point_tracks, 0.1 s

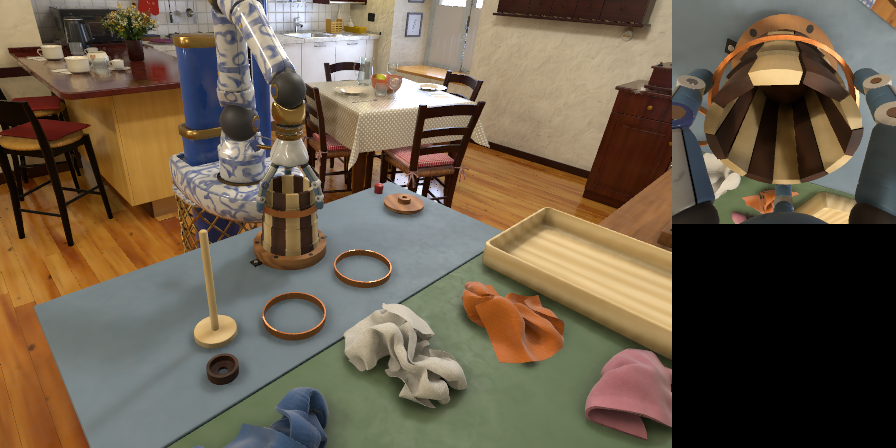R -111 -64 1027, -4 87 48, 79 -27 56, 140, tips 0 -79 146, 68 38 146, -68 38 146. Base. Camera 598, 4 -87 -49
0: (288.3, 148.3, 0.969)
1: (259.3, 204.4, 0.982)
2: (315.8, 188.6, 1.072)
3: (0.000, -0.079, 0.146)
4: (0.068, 0.038, 0.146)
5: (-0.068, 0.038, 0.146)
base: (0.000, 0.000, 0.000)

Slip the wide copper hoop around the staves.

0: (288.4, 149.6, 0.971)
1: (262.3, 204.8, 0.988)
2: (313.6, 190.5, 1.069)
3: (0.000, -0.069, 0.148)
4: (0.050, 0.031, 0.150)
5: (-0.047, 0.028, 0.151)
